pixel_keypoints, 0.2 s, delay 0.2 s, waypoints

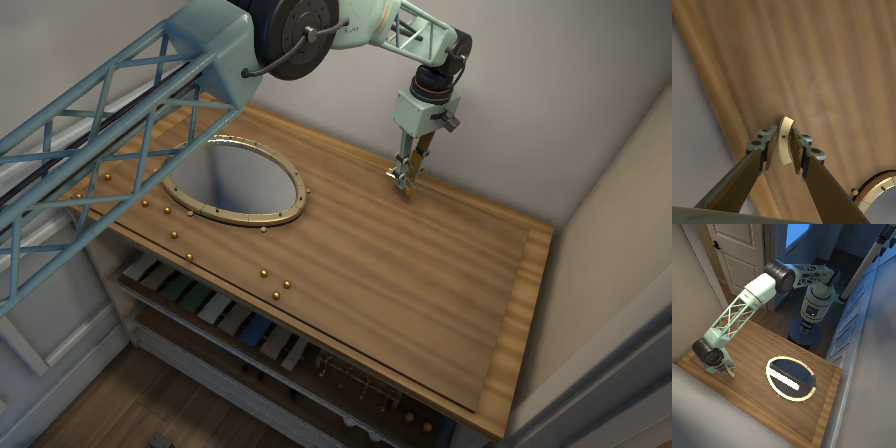R 178 -120 1129, -10 67 74, -82 37 -44, 26. Base. Camera 817, 10 -67 -73

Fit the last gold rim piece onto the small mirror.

R547357494542411494534420494 B500500500
